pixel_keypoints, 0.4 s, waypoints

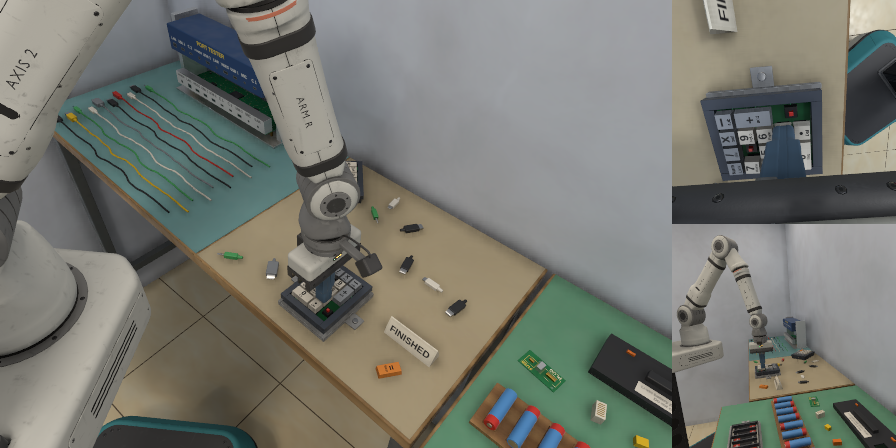R -20 111 764, -4 72 70, -68 49 -55, 0. Base. Camera 1479, 4 -72 -69

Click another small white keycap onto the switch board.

R488501492496568503476592482 B500500500
